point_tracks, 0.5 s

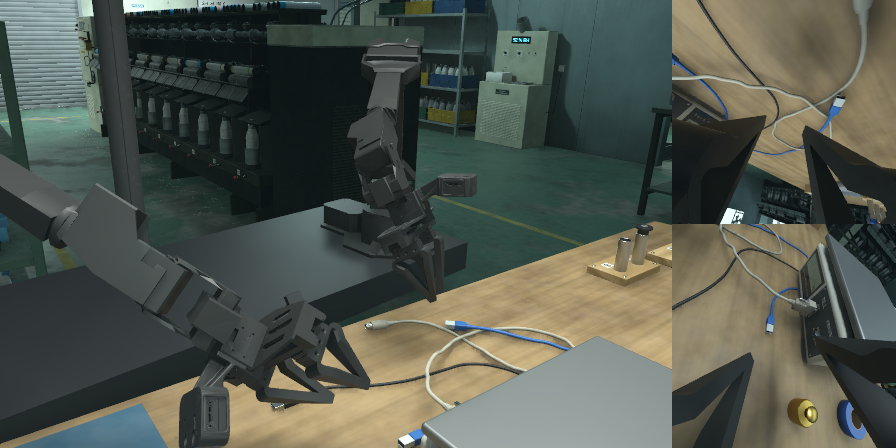R 5 167 566, 78 55 30, 58 -43 -69, 59. L 138 90 784, 42 91 1, 40 -20 89, 36. Camera 432, 1 -95 -32
0: (240.5, 330.3, 0.530)
1: (317.6, 397.9, 0.594)
2: (363.8, 379.8, 0.539)
10: (398.6, 209.3, 0.783)
11: (439.4, 281.9, 0.809)
12: (429.5, 293.9, 0.760)

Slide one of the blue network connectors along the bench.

0: (240.4, 330.3, 0.530)
1: (317.6, 398.0, 0.594)
2: (363.7, 379.7, 0.539)
10: (419.9, 219.6, 0.812)
11: (443.5, 286.5, 0.865)
12: (442.7, 302.1, 0.813)
